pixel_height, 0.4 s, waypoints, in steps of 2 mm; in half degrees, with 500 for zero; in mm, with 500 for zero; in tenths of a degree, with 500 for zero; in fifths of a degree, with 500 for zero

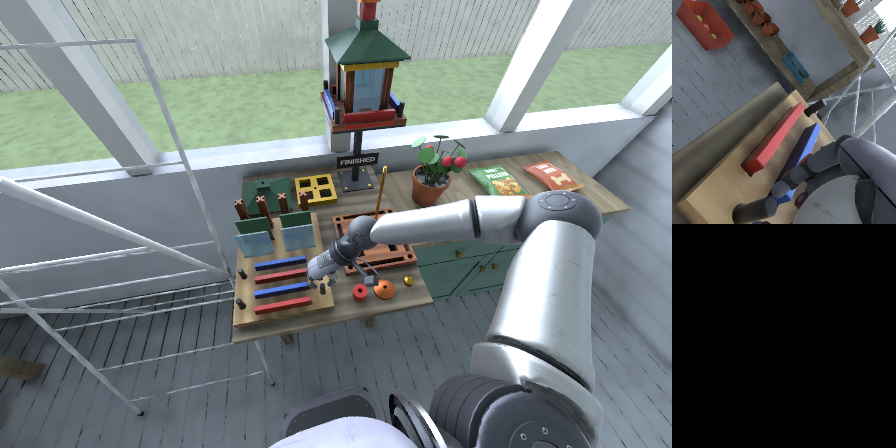R -35 578 272, 0 100 0, -98 0 -19, 14, tips 13 21 105, 13 58 106, 5 37 63, -9 34 55. Base. Head -15 51. Camera 1439, 0 78 63, 100 0 0

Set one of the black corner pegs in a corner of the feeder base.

R322285427500500500499t500502500i500498500m500500500r500501500 B500500500
